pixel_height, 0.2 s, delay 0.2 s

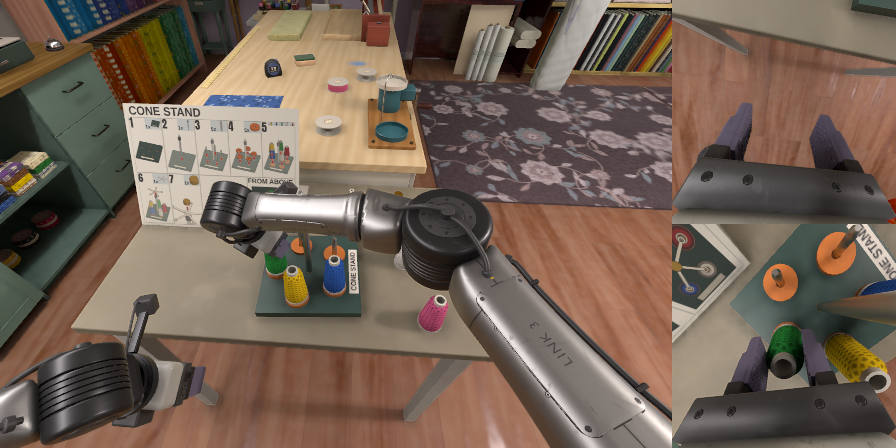R -133 493 401, 23 92 33, 83 0 -56, 39. L -256 506 141, 1 95 32, 100 1 -7, 66. Base. Head -20 47. Camera 606, 0 73 68, 100 0 0

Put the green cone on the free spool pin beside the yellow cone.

R273245105500500500517 L172377100 B500500500 E501500
